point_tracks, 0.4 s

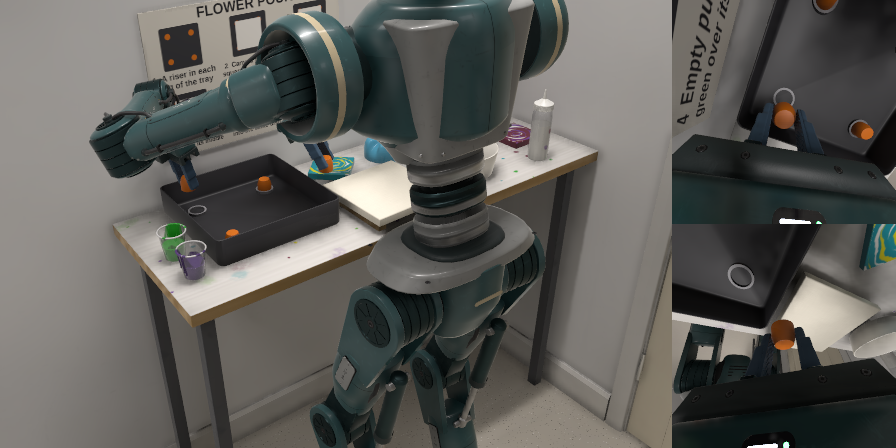R -24 -137 1482, 46 82 34, 30 -50 81, 31. L -319 -94 1503, 19 75 64, 70 35 -62, 31. Base. Camera 758, -3 -86 -51
0: (296.5, 108.9, 1.441)
1: (319.9, 163.7, 1.462)
2: (327.3, 153.5, 1.503)
10: (167.4, 133.0, 1.427)
11: (193.3, 183.0, 1.487)
12: (179.9, 175.7, 1.519)
base: (0.000, 0.000, 0.000)

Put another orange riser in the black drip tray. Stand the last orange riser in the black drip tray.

0: (265.6, 133.2, 1.439)
1: (288.4, 188.0, 1.460)
2: (297.1, 178.2, 1.496)
10: (167.4, 133.1, 1.426)
11: (192.7, 182.7, 1.488)
12: (180.7, 176.1, 1.517)
